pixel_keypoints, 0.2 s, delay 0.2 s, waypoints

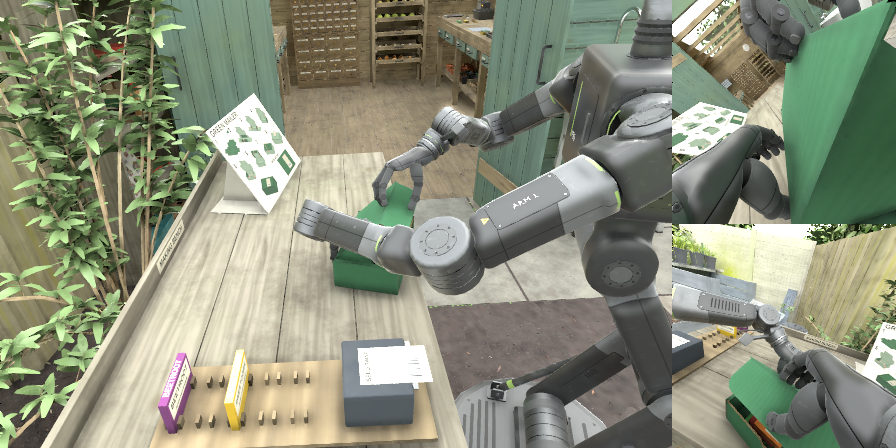R 141 -49 1009, -14 99 5, -98 -14 -15, 49, tips 15 14 125, 21 78 126, 4 79 125, -13 79 122, -27 80 109. L 6 56 1092, 8 70 71, -17 71 -68, 70, tips 15 -5 124, 21 -89 126, 4 -89 126, -13 -89 122, -28 -91 108. Base. Camera 1519, -5 -86 -51

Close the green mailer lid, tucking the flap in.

R579413511576492517552482513t500500500i500500500m499499501r500500500l500500500 L497480500498555498504511502t501501500i500500500r500501500l500500500 B500499500
